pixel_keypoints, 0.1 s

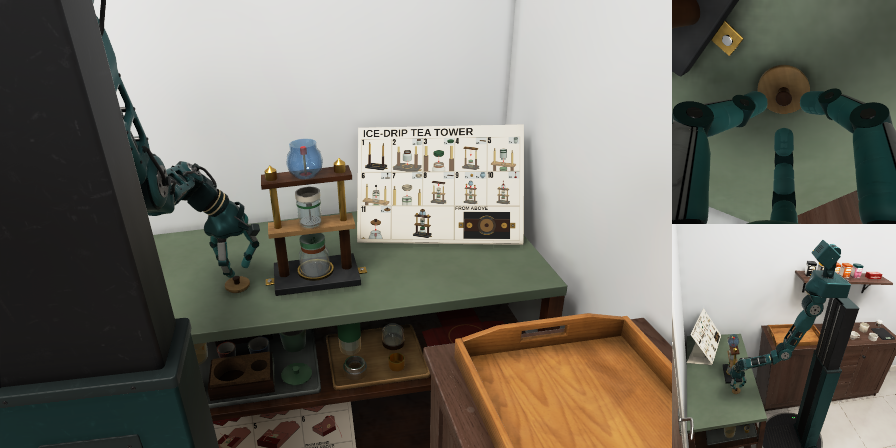R -238 96 1295, 7 88 47, -92 24 -31, 34, tips 0 -26 152, 22 13 153, -22 13 153. Base. Camera 743, -7 -88 -47

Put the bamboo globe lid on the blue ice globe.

R391504507409566506390574508t500504499i495497498m506497498 B500500500
